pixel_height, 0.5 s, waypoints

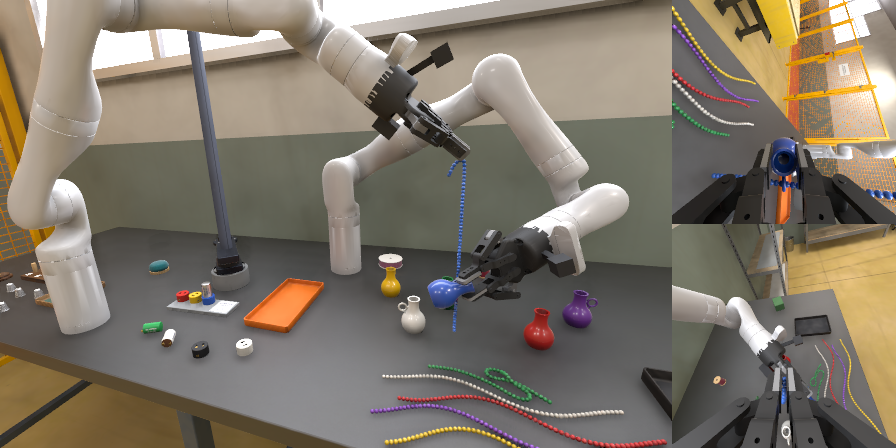R 181 26 504, 75 65 -14, -32 18 -93, 5. L 218 252 481, -88 30 -37, -34 -94 5, 24. Camera 397, -1 28 96, 100 5 0

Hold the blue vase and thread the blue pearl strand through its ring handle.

R450175323500500500495 L473282146500500500476
